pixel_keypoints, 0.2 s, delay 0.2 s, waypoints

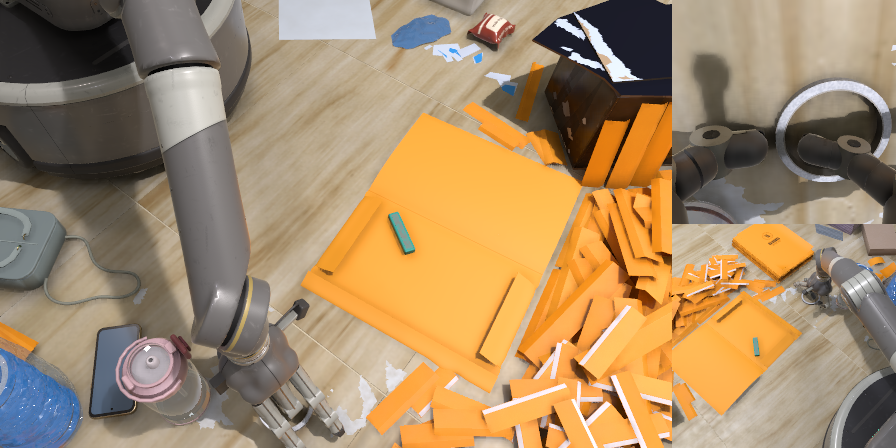R -106 254 812, 5 56 83, 69 58 -43, 20, tips 0 -24 158, 30 124 157, 0 20 160, -30 121 160. Camera 835, -1 -53 -85

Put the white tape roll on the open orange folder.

R420702511427731506438750513t500505500i500500500m500492500r500504496
